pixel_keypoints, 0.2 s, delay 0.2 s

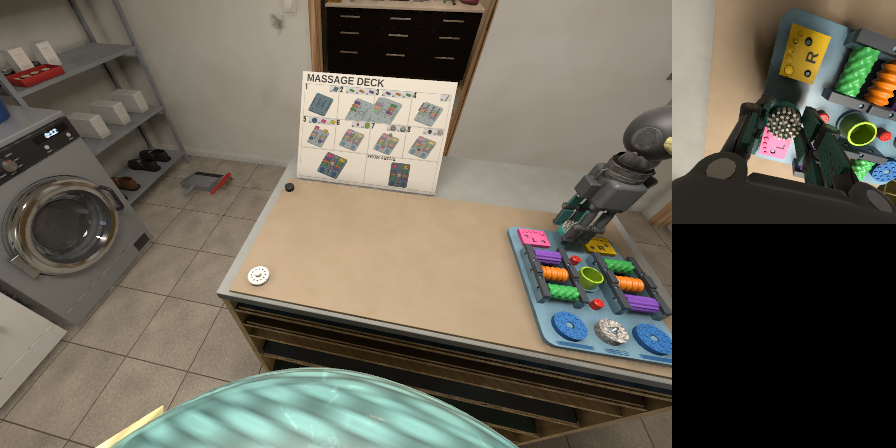R 537 7 631, -1 68 73, -18 72 -67, 41. Camera 540, 0 -69 -73

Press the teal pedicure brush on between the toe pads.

R771454518729500511738525520
